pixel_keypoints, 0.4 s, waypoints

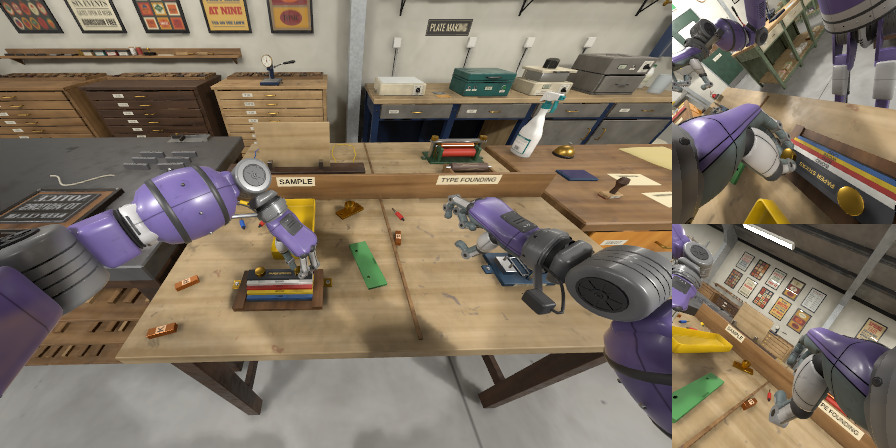R 230 12 451, -25 21 95, -32 -94 12, 28, tips 16 17 107, 16 76 108, 6 43 74, -10 40 66. L -85 102 517, 0 74 67, -86 -34 38, 13, tips 17 -32 124, 26 -60 125, 6 -59 124, -10 -43 56. Base. Head 0 42. Camera 1364, 0 -74 -67

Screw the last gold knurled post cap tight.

R670486499618527499607489500t500500500i500500500m500500500r500500499 L456510500460563497466570503t499465483i495517493m499517492r500500500 B500500500
